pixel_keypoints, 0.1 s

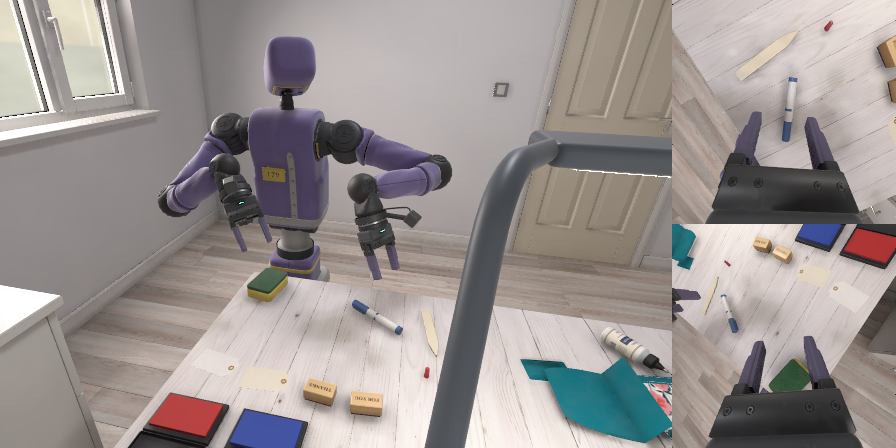R -168 36 761, 42 89 -20, -88 35 -32, 44. L 106 96 777, 28 96 8, -72 27 -64, 50. Camera 1290, 3 -91 -41

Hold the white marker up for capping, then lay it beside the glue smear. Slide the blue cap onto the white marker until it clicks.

done
